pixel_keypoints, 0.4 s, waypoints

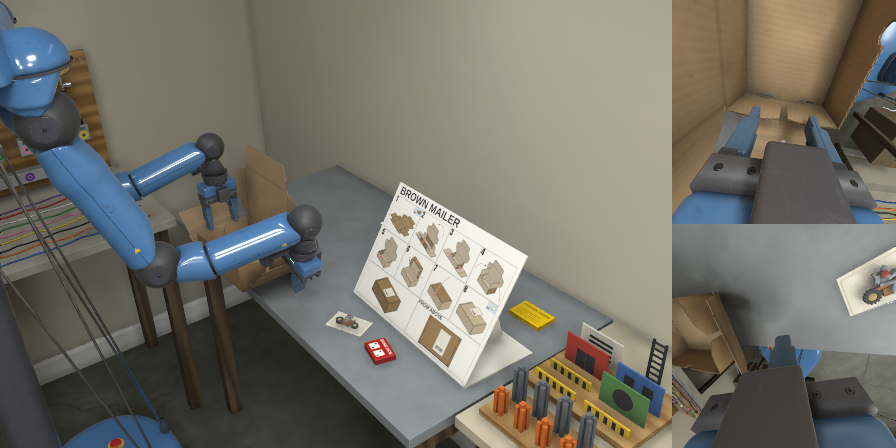R -89 146 1652, -10 67 73, 57 64 -51, 0. L -317 -9 1938, 6 87 50, -81 34 -48, 65. Base. Camera 1803, -6 -87 -49

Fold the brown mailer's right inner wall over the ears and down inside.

R455518511448558513456575507 L381439502371504501400488503 B500500500
